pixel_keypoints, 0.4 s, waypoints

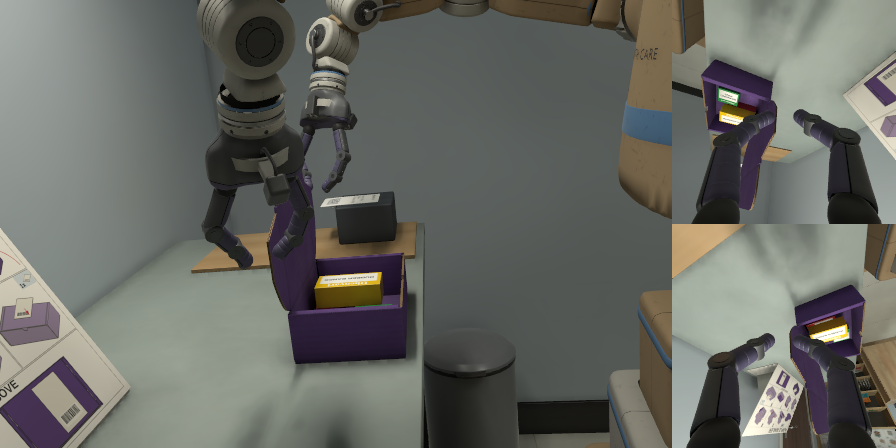R -29 -66 1020, -10 99 -11, 81 1 -58, 21, tips 0 -19 146, 0 18 146. L -76 28 662, -1 80 60, -92 22 -31, 21, tips 0 19 146, 0 -19 146. Base. Camera 344, -11 -96 -24

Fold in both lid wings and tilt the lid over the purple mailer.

R483335455466447453485448458t500500500i500500500 L431380578415525571456516567t500500500i500500500 B500500500
